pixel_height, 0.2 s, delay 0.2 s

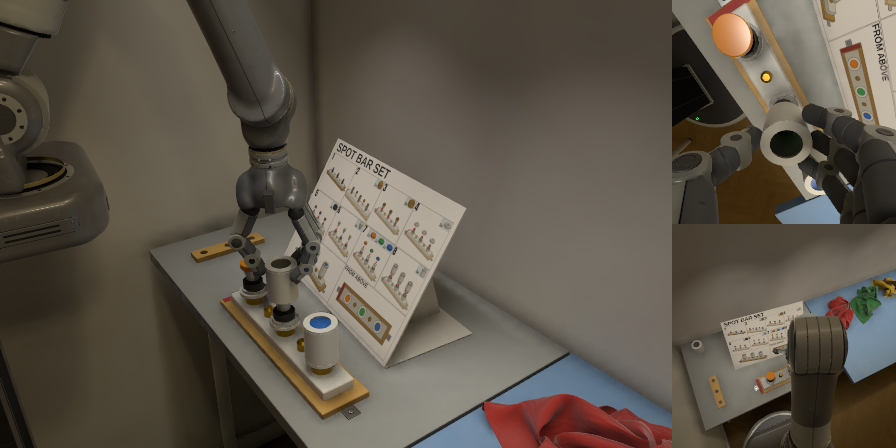R -103 492 848, 3 100 -1, 100 -3 3, 48, tips 0 -35 176, 30 27 177, 0 37 179, -30 28 177. Camera 664, -1 45 90, 100 2 0

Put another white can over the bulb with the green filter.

R279267161500500500485t500506499i500501500m500488497r500501500
